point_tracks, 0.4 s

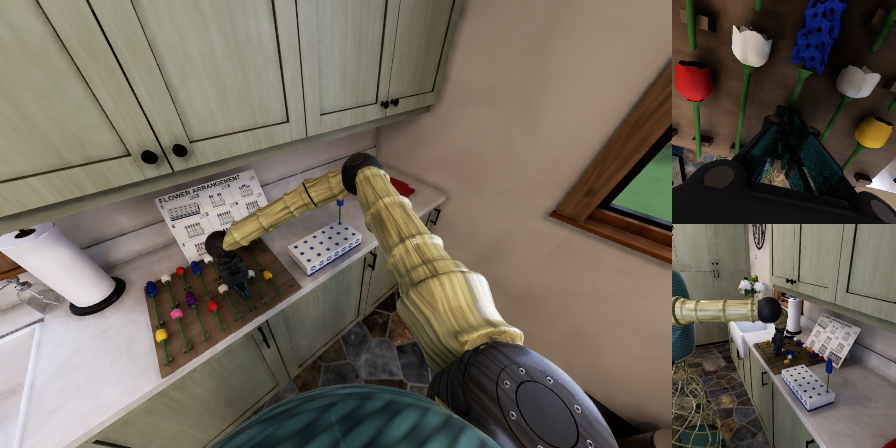R -341 253 828, 8 82 56, 77 -41 49, 5. Base. Camera 762, 0 -77 -64
0: (231.7, 268.5, 0.761)
1: (239.5, 293.4, 0.822)
2: (246.0, 289.6, 0.834)
base: (0.000, 0.000, 0.000)

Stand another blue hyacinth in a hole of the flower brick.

0: (230.4, 263.7, 0.710)
1: (236.5, 285.3, 0.788)
2: (242.1, 282.2, 0.798)
